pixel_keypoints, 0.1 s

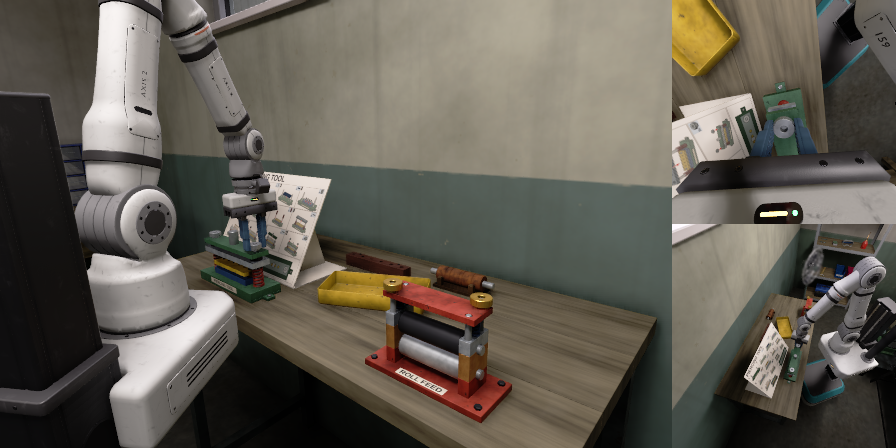R -187 45 959, 5 97 25, -80 19 -57, 28. Base. Camera 402, -5 -97 -25

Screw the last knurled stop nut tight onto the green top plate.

R413450500423526487414528513 B500500500
